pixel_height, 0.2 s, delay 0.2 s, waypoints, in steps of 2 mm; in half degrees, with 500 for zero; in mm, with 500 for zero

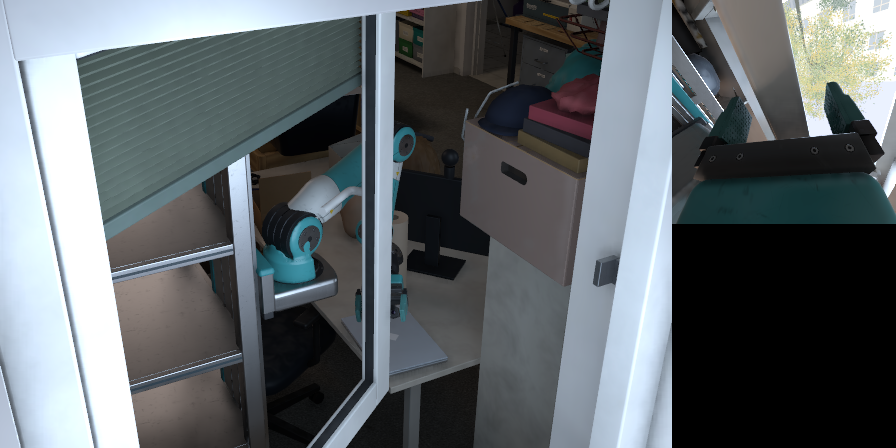R 87 1040 1579, -12 22 -97, 99 -9 -14, 91. Camera 2189, -1 46 89, 100 2 0

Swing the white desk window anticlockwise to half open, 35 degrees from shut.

R384306575500499500500
